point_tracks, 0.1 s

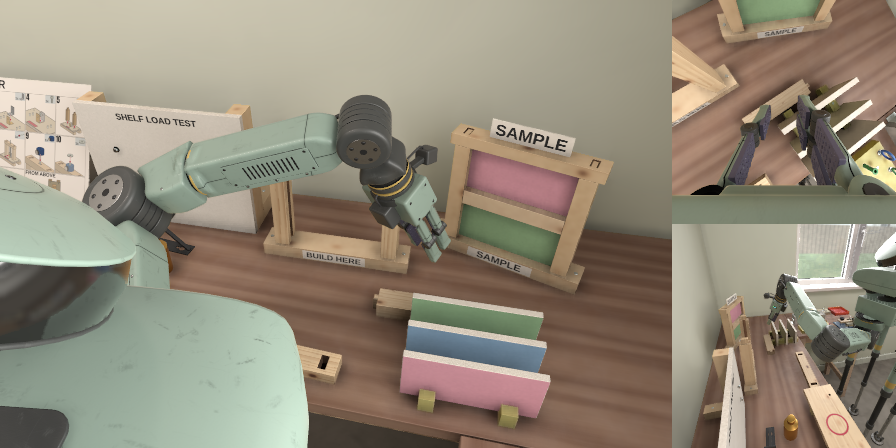R 142 25 811, 43 57 70, 66 33 -67, 33. Base. Camera 708, -2 -79 -61
0: (398.4, 192.6, 0.727)
1: (411.8, 233.2, 0.829)
2: (438.2, 244.9, 0.793)
base: (0.000, 0.000, 0.000)

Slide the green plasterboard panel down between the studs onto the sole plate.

0: (411.8, 198.3, 0.726)
1: (426.8, 238.7, 0.825)
2: (450.1, 254.2, 0.786)
